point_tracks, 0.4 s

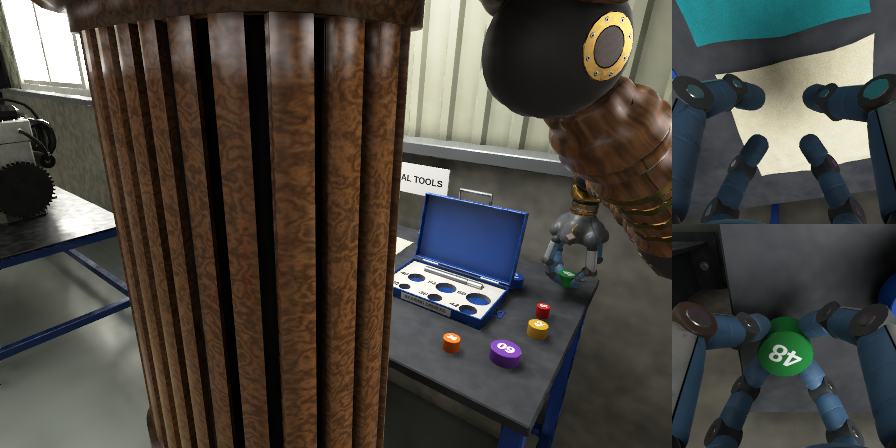R 624 140 1108, -1 93 36, -10 -36 93, 41, tips 0 -30 178, 31 0 178, -1 31 178, -29 0 178. L 43 -41 1294, -1 93 35, -99 -5 12, 53, tips 0 36 179, 36 0 179, 0 -36 179, -36 0 179. Base. Camera 579, 1 -93 -36
0: (577.2, 233.8, 1.065)
1: (574.8, 280.7, 1.080)
2: (560.7, 269.9, 1.136)
3: (0.000, -0.030, 0.178)
4: (0.031, 0.000, 0.178)
5: (-0.001, 0.031, 0.178)
6: (-0.029, 0.000, 0.178)
10: (349.5, 172.5, 1.251)
11: (337.2, 209.4, 1.298)
12: (360.3, 210.6, 1.289)
13: (0.000, 0.036, 0.179)
14: (0.036, 0.000, 0.179)
15: (0.000, -0.036, 0.179)
16: (-0.036, 0.000, 0.179)
base: (0.000, 0.000, 0.000)

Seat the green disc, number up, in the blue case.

0: (569.6, 235.5, 1.019)
1: (565.3, 283.1, 1.040)
2: (554.5, 274.4, 1.083)
3: (0.000, -0.007, 0.165)
4: (-0.004, 0.000, 0.157)
5: (0.001, -0.004, 0.157)
6: (0.004, 0.001, 0.158)
10: (349.4, 172.5, 1.251)
11: (337.3, 209.4, 1.299)
12: (360.2, 210.6, 1.290)
14: (0.037, 0.000, 0.179)
15: (0.000, -0.036, 0.178)
16: (-0.037, -0.001, 0.179)
